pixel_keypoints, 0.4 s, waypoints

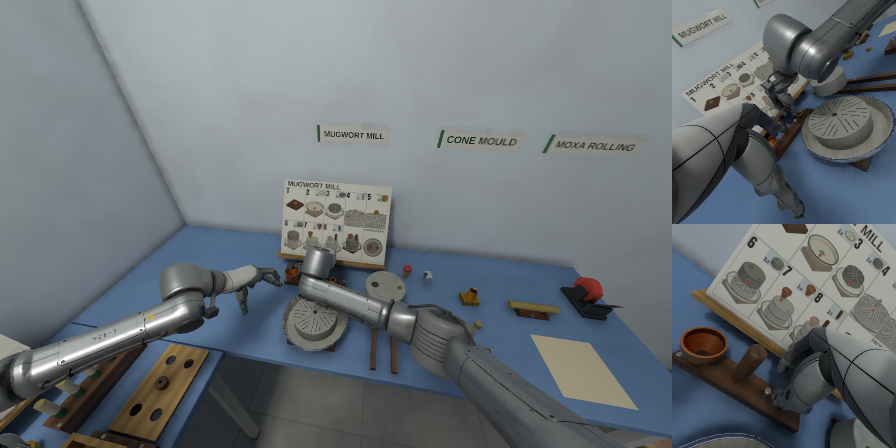R -45 178 842, 2 73 68, 16 -68 72, 24, tips 15 30 134, 25 71 135, 7 70 135, -11 43 72. L -222 218 675, 18 71 68, -65 60 -47, 104, tips 9 10 133, 25 -110 136, 7 -113 135, -11 -44 71. Base. Camera 717, 0 -81 -59

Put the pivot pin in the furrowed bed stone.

R485540504486576509488565499t500502500i500499500m500498499r500500499 L406573494407627503439585493t500500500i500497499m499501500r500500500
